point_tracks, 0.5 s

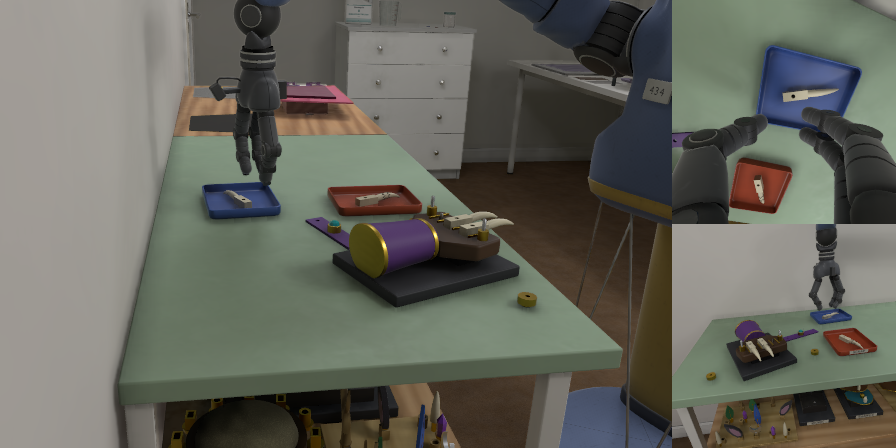R -137 -101 1211, -3 93 37, -41 -35 84, 43, tips 0 -33 176, 15 32 178, -15 32 178. Camera 1225, 3 -94 -34
0: (257.6, 100.0, 1.166)
1: (264.3, 171.6, 1.184)
2: (253.2, 161.8, 1.237)
3: (0.000, -0.033, 0.176)
4: (0.015, 0.032, 0.178)
5: (-0.015, 0.032, 0.178)

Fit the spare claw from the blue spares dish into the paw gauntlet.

0: (248.1, 111.2, 1.170)
1: (256.8, 182.2, 1.191)
2: (240.2, 172.4, 1.239)
5: (-0.015, 0.033, 0.178)
